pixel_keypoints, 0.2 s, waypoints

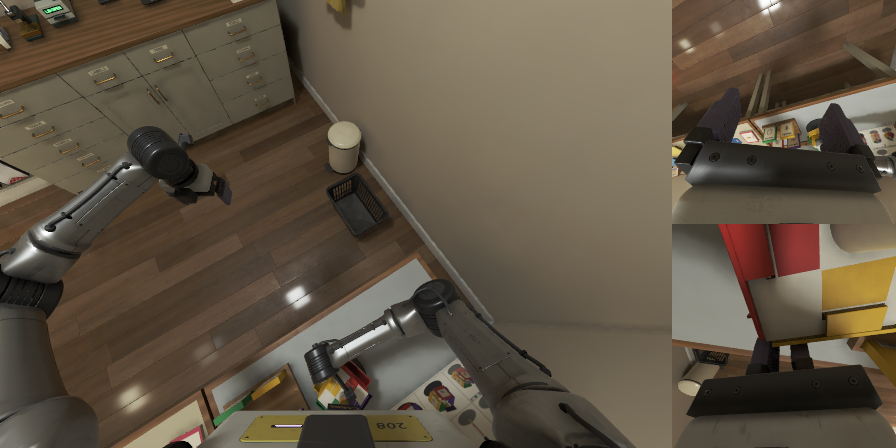R -11 433 762, 15 46 88, -63 73 -27, 16. L -326 -69 605, 0 35 94, 100 0 0, 94. Base. Camera 985, 0 -35 -94

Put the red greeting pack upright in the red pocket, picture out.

R488703493 L341417500 B500500500
